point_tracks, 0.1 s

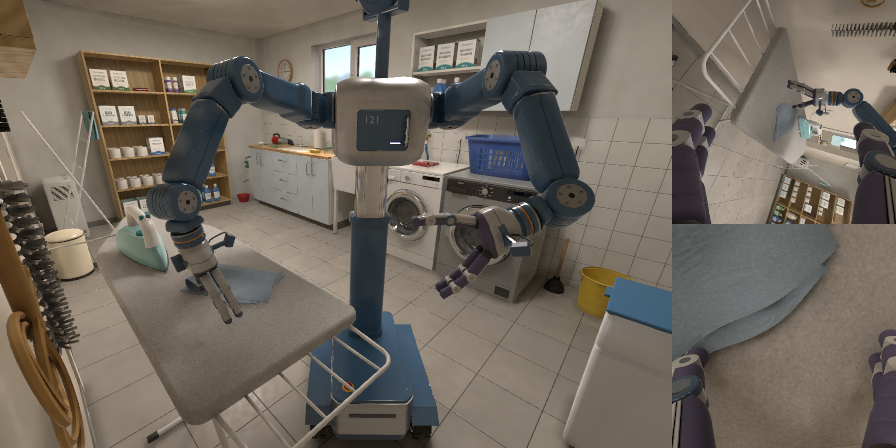R -266 166 681, 16 89 43, 68 22 -70, 126, tips 0 -80 143, 12 90 139, -12 87 141. L 176 58 554, -91 39 10, -40 -86 -32, 126, tips 0 76 146, 12 -74 147, -12 -74 147. Camera 1296, 0 -94 -34
0: (195.2, 252.3, 0.629)
1: (202.3, 286.4, 0.732)
2: (228.9, 312.3, 0.629)
3: (0.000, -0.080, 0.143)
4: (0.012, 0.090, 0.139)
5: (-0.012, 0.087, 0.141)
10: (497.3, 229.1, 0.542)
11: (420.1, 220.3, 0.530)
12: (444.4, 287.3, 0.577)
13: (0.000, 0.076, 0.146)
14: (0.012, -0.074, 0.147)
15: (-0.012, -0.074, 0.147)

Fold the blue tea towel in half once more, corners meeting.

0: (195.4, 255.3, 0.631)
1: (202.3, 289.0, 0.734)
2: (229.0, 315.2, 0.631)
5: (-0.012, 0.089, 0.139)
10: (497.4, 229.3, 0.542)
11: (420.2, 220.4, 0.530)
12: (444.5, 287.4, 0.577)
13: (0.000, 0.075, 0.145)
14: (0.012, -0.073, 0.147)
15: (-0.012, -0.073, 0.147)
